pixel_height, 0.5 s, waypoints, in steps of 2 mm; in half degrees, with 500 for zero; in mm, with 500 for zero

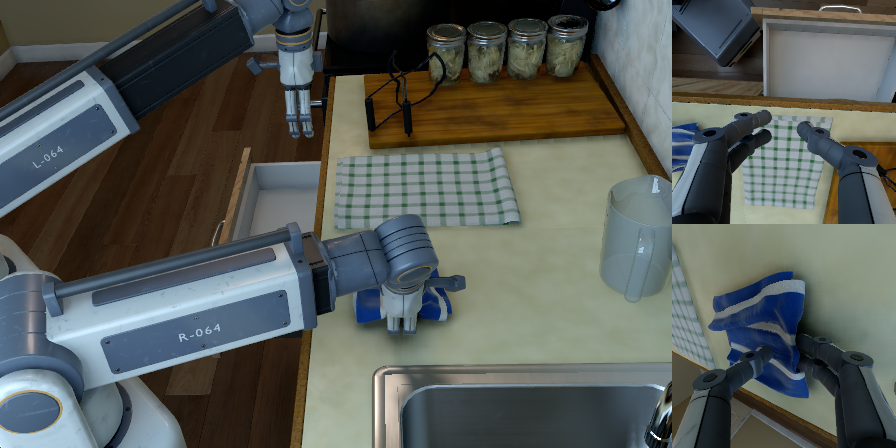R 46 750 762, 0 86 51, -5 50 -86, 23, tips 0 -21 145, 12 20 146, -12 19 147. L -100 625 1098, 0 100 -1, 4 1 100, 26, tips 0 23 145, 12 -21 147, -12 -21 146. Camera 1693, -4 61 79, 100 7 0

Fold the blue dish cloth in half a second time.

R400292483500500500507t500497500i500503500m500504500 L302123534500500500499t500500500i500500501m500500500
